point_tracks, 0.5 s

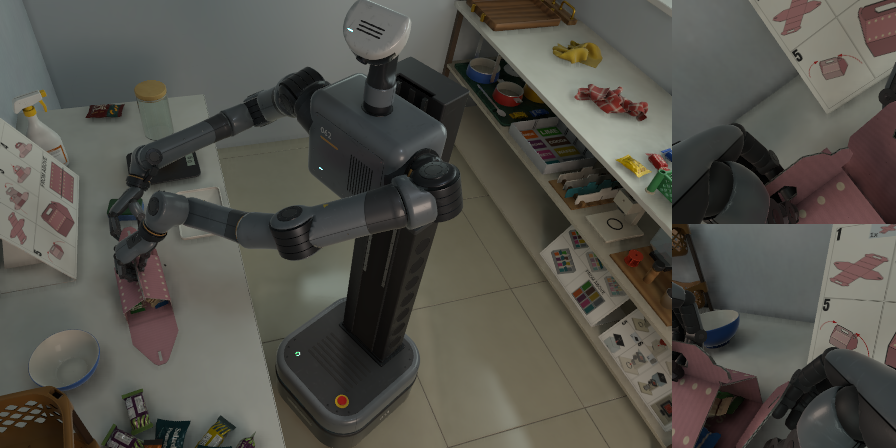R -549 36 1475, 29 94 17, -85 34 -40, 18, tips 17 30 124, 25 64 125, 6 64 125, -14 65 121. L -499 111 1364, -5 67 74, 91 -27 30, 0, tips 16 -41 122, 24 -55 123, 6 -55 121, -13 -56 119. Base. Camera 1209, 7 -68 -73
0: (117.1, 194.4, 1.454)
1: (140.1, 233.8, 1.482)
2: (126.1, 238.7, 1.467)
3: (0.017, 0.030, 0.124)
4: (0.025, 0.064, 0.125)
5: (0.006, 0.064, 0.125)
6: (-0.014, 0.065, 0.121)
10: (125.4, 235.7, 1.275)
11: (140.8, 265.7, 1.367)
12: (132.6, 268.1, 1.361)
13: (0.016, -0.041, 0.122)
14: (0.024, -0.055, 0.123)
15: (0.006, -0.055, 0.121)
16: (-0.013, -0.056, 0.119)
base: (0.000, 0.000, 0.000)

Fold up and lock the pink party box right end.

0: (120.0, 203.4, 1.423)
1: (143.3, 243.5, 1.451)
2: (129.2, 248.6, 1.436)
3: (0.017, 0.029, 0.124)
10: (125.7, 236.5, 1.279)
11: (141.4, 266.4, 1.370)
12: (133.3, 268.8, 1.364)
13: (0.022, -0.068, 0.109)
14: (0.022, -0.036, 0.114)
15: (0.006, -0.044, 0.114)
16: (-0.014, -0.054, 0.119)
